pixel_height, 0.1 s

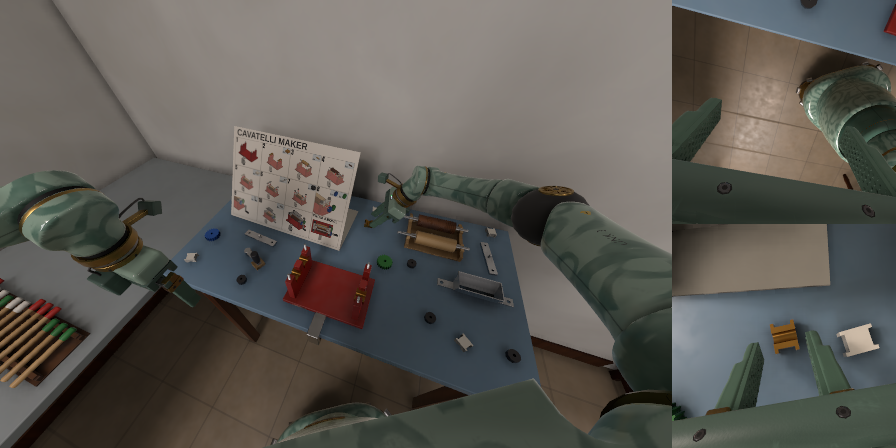R 130 549 517, -52 84 12, 22 -1 98, 40. L -317 393 189, 1 100 1, 95 0 -32, 110. Base. Camera 586, 0 74 67, 100 0 0

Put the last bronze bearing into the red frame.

R370221020500500500500 L165288193 B500500500
